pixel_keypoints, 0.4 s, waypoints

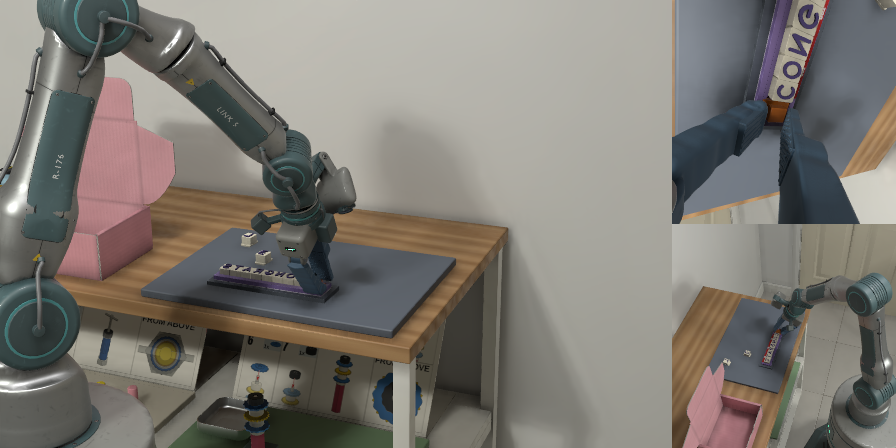R -24 84 1798, 19 70 68, 35 -70 62, 19. Base. Camera 739, -2 -94 -34

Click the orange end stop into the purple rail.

R469490498479583497489554499 B501500500
